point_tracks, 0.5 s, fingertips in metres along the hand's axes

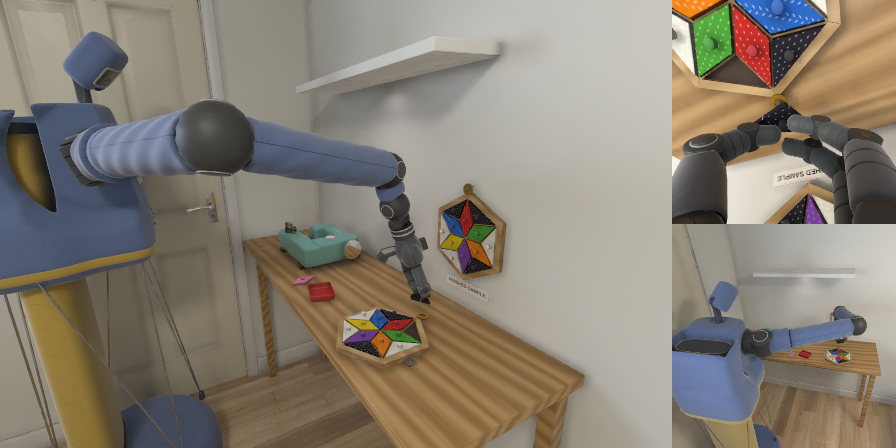R 239 188 951, 34 89 30, -4 -31 95, 3, tips 0 -15 159, 15 13 161, -15 8 159. Base. Camera 1355, -4 -96 -27
0: (409.2, 253.5, 0.915)
1: (422.4, 293.0, 0.940)
2: (420.1, 288.9, 0.962)
3 thumb: (0.000, -0.015, 0.159)
4 index: (0.015, 0.013, 0.161)
5 middle: (-0.015, 0.008, 0.159)
base: (0.000, 0.000, 0.000)

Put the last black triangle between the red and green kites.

0: (405.8, 277.9, 0.850)
1: (413.9, 320.0, 0.881)
2: (413.0, 315.2, 0.900)
3 thumb: (0.000, -0.012, 0.157)
4 index: (0.015, 0.009, 0.159)
base: (0.000, 0.000, 0.001)
